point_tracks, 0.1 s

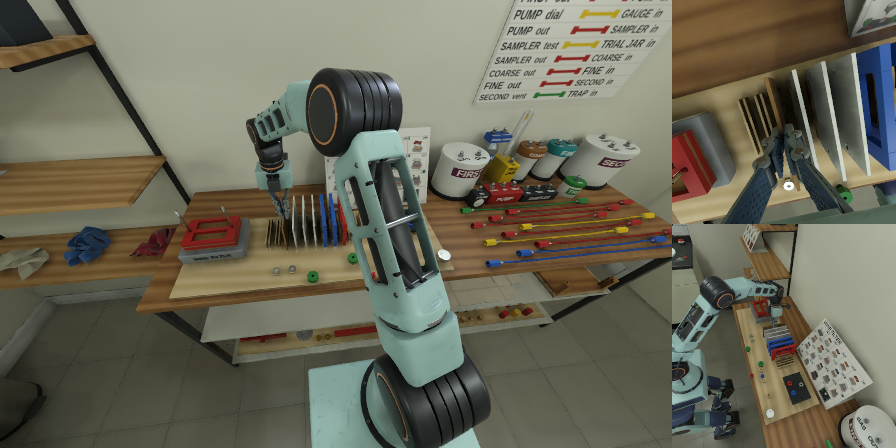R -176 -37 753, 0 69 73, 99 -8 8, 4. Base. Camera 639, 0 -69 -73
0: (276.0, 182.9, 0.666)
1: (279.2, 212.3, 0.752)
2: (286.3, 211.8, 0.754)
base: (0.000, 0.000, 0.000)

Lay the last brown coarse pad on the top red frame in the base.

0: (275.1, 179.4, 0.657)
1: (279.0, 209.6, 0.744)
2: (285.1, 209.1, 0.745)
